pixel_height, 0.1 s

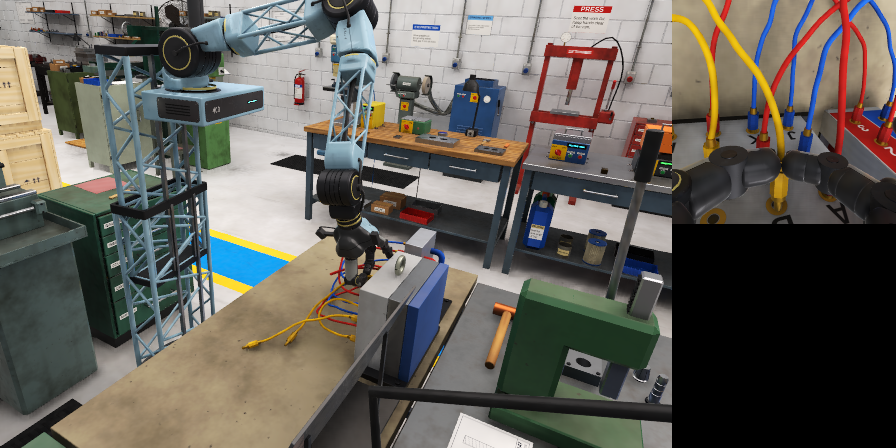R 107 578 1002, 30 93 21, 41 -32 85, 0, tips 0 -15 159, 30 95 177, 0 8 162, -30 95 176. Base. Camera 746, 2 40 92, 100 -5 0

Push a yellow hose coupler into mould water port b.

R367274172500500499500t500510493i500499500m500483489r500499500
